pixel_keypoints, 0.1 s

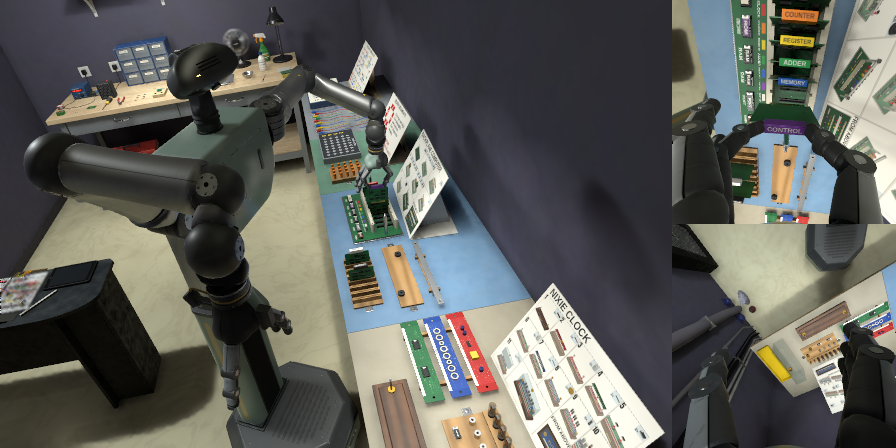R -130 218 753, 13 79 59, 34 -60 73, 126, tips 0 -75 145, 23 74 147, 0 74 147, -23 74 147. L 162 -159 1863, 7 80 60, 99 -13 7, 44, tips 0 33 144, 23 -78 145, 0 -29 146, -23 -77 145. Base. Camera 1188, -13 -79 -59

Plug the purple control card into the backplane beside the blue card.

R400624500 L541409516547446515535448515t500481495i500500500m500530489r500499500 B500500500
